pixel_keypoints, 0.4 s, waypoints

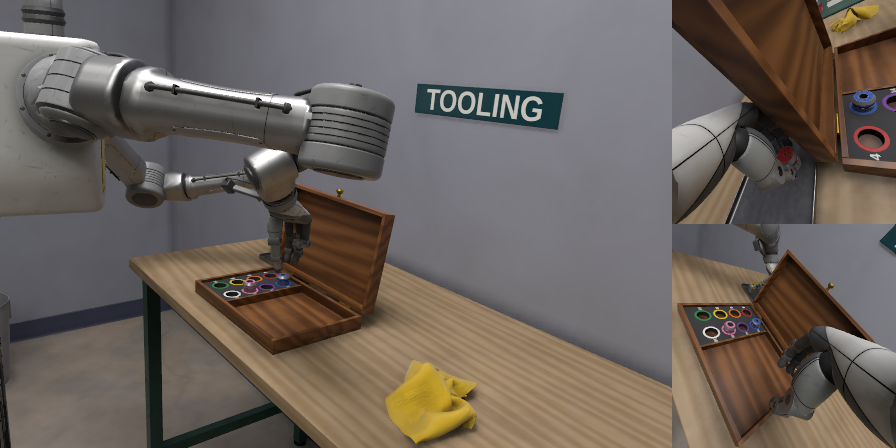R -105 74 1096, -7 96 26, 38 -22 90, 46, tips 13 19 134, 25 82 136, 6 82 135, -10 44 71. L -108 92 1520, -11 99 13, -94 -15 29, 24, tips 15 -30 134, 26 -71 135, 7 -70 135, -11 -44 67. Base. Camera 534, 7 -96 -26

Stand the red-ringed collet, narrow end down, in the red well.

R451467500439560497456545502t500500500i500500500m500500500r500500500 L458454512450515510459518513t502473490i498515496m499512495r500499495 B500500500
